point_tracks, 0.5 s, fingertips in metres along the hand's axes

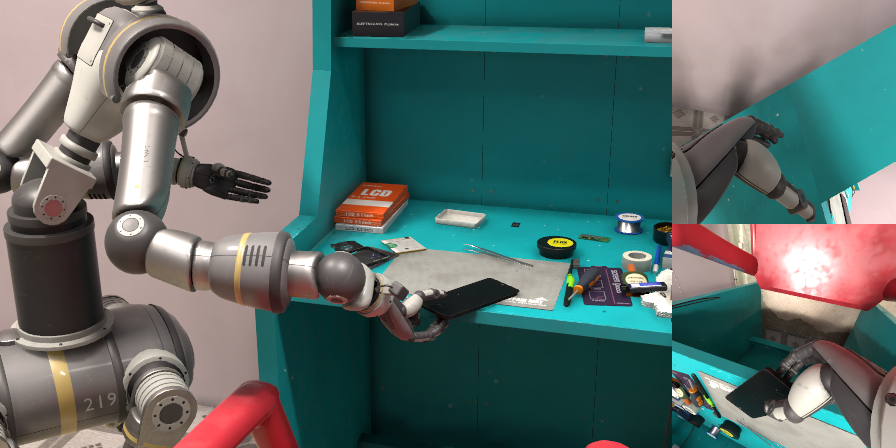R 159 132 1556, 82 -22 54, 3 94 34, 32, tips 13 16 104, 20 61 106, 5 61 105, -8 34 55, -18 33 50. L -171 -86 1979, 73 17 -66, -64 -17 -75, 81, tips 13 10 103, 18 -89 104, 3 -89 105, -11 -90 102, -24 -88 86. Camera 1407, -3 -94 -34
0: (376.6, 330.5, 1.492)
1: (438.6, 293.3, 1.547)
2: (438.4, 324.2, 1.565)
3 thumb: (0.013, 0.016, 0.104)
4 index: (0.020, 0.061, 0.106)
5 middle: (0.005, 0.061, 0.105)
6 ring: (-0.008, 0.034, 0.055)
7 little: (-0.018, 0.033, 0.050)
10: (208.1, 170.7, 2.058)
11: (229.3, 173.7, 1.941)
12: (265.6, 184.0, 2.016)
13 thumb: (0.013, 0.010, 0.103)
14 index: (0.018, -0.089, 0.104)
15 middle: (0.003, -0.089, 0.105)
16 ring: (-0.011, -0.090, 0.102)
17 little: (-0.024, -0.088, 0.086)

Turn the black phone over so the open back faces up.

0: (378.3, 329.9, 1.494)
1: (440.1, 294.5, 1.550)
2: (440.0, 322.0, 1.566)
3 thumb: (0.013, 0.020, 0.104)
4 index: (0.020, 0.059, 0.106)
5 middle: (0.005, 0.056, 0.105)
6 ring: (-0.008, 0.033, 0.055)
10: (208.0, 170.5, 2.058)
11: (229.4, 173.7, 1.941)
12: (265.5, 184.0, 2.016)
